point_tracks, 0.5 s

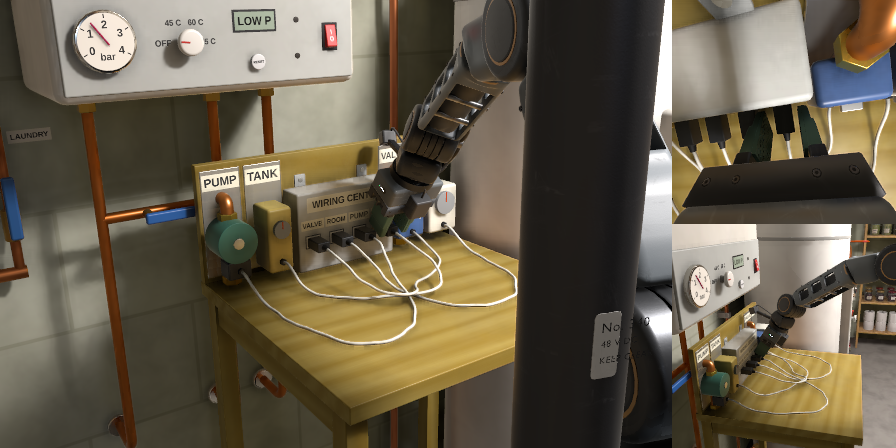R 88 -4 1080, -27 67 69, 85 -18 49, 33. Camera 383, -3 -95 -30
0: (414.4, 167.2, 0.997)
1: (375.3, 223.5, 1.067)
2: (401.9, 217.8, 1.094)

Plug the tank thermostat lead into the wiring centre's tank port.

0: (428.1, 143.4, 0.960)
1: (386.8, 203.4, 1.031)
2: (414.0, 198.0, 1.057)
